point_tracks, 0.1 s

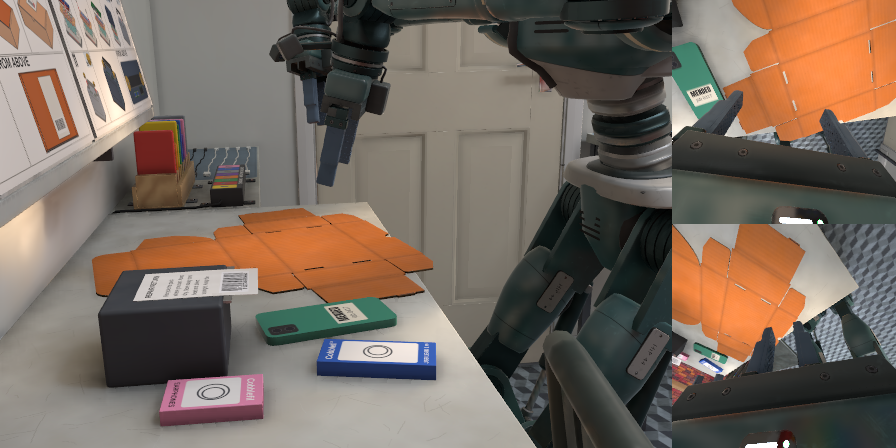R -31 -185 1191, 8 100 -2, 46 -2 89, 25. L -1 -77 877, -20 91 36, 19 -33 93, 100. Base. Camera 302, -3 -97 -26
0: (311.6, 47.5, 1.193)
1: (310.6, 114.7, 1.171)
2: (323.1, 117.8, 1.211)
10: (354.4, 69.7, 0.833)
11: (342.7, 151.9, 0.932)
12: (324.8, 175.4, 0.821)
base: (0.000, 0.000, 0.000)

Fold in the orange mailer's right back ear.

0: (307.3, 55.2, 1.210)
1: (307.7, 121.3, 1.191)
2: (314.8, 123.0, 1.208)
10: (358.3, 84.0, 0.854)
11: (346.9, 160.7, 0.956)
12: (321.4, 185.3, 0.848)
